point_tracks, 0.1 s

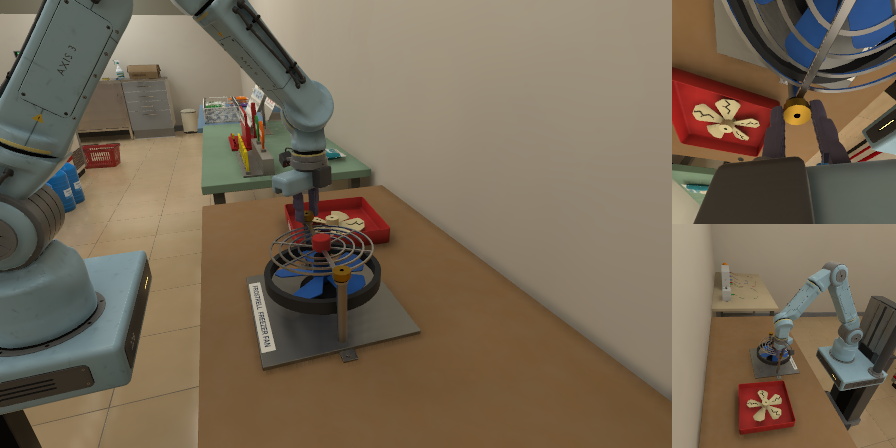R -48 -27 755, 2 91 42, -67 32 -67, 26. Base. Camera 429, -2 -91 -41
0: (307.6, 149.5, 0.704)
1: (318.7, 206.0, 0.770)
2: (302.2, 213.0, 0.739)
base: (0.000, 0.000, 0.000)

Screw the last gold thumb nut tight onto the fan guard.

0: (308.9, 150.9, 0.698)
1: (320.3, 209.8, 0.754)
2: (302.9, 212.4, 0.744)
